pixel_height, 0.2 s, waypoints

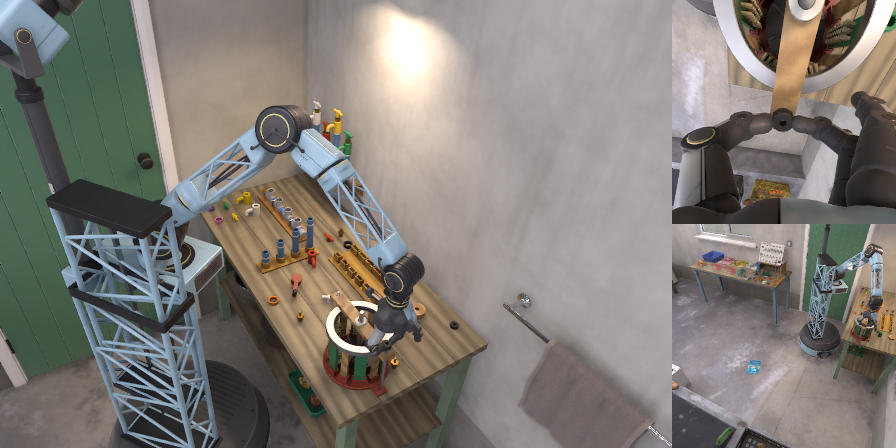R 195 1080 897, -3 100 2, 77 1 63, 21, tips 0 -25 157, 30 95 176, 0 20 159, -30 95 176. Base. Camera 1291, 3 59 80, 100 -5 0

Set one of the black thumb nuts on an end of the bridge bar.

R386345210500500500486t500507497i500500500m500488495r500500500 B500500500
